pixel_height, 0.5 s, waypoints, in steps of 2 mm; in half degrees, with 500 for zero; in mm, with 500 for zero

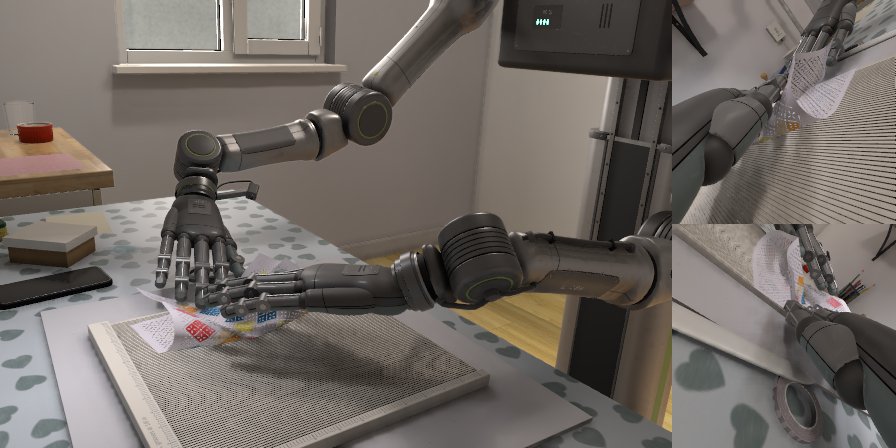R -190 386 810, -8 96 -28, 30 -25 -92, 34, tips 62 125 88, 32 171 115, 5 182 121, -21 172 116, -47 144 104. L -35 365 630, -43 90 6, 88 43 -19, 34, tips 66 -123 89, 31 -167 120, 5 -183 121, -21 -172 116, -47 -146 101. Camera 1106, 1 30 95, 100 -3 0

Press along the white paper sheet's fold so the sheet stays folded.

R201303358503500501498t504499500i501494507m501500500r500500500l500502497 L307379350504500501501t500500500i501497495m500500500r499500500
